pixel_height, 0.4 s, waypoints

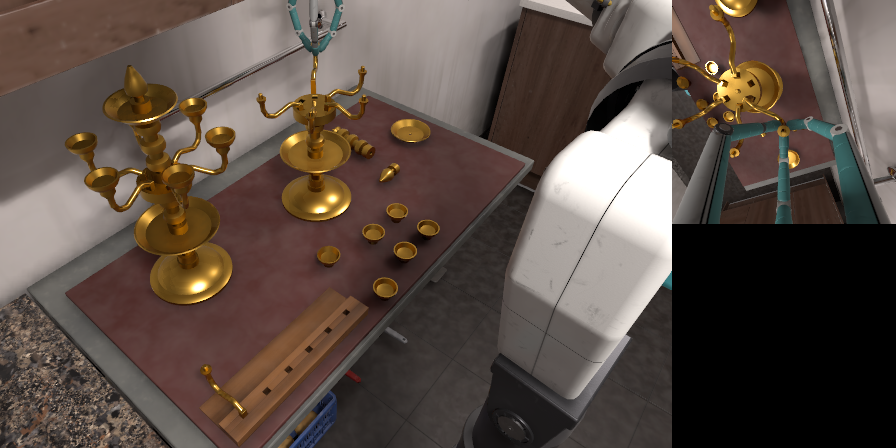R -38 465 974, -1 100 -3, 2 3 100, 8, tips 0 -12 198, 10 5 198, -8 5 198. Base. Camera 791, 0 70 71, 100 -1 0

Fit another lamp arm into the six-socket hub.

R316049320500498502510t501521492i476481487m523486489
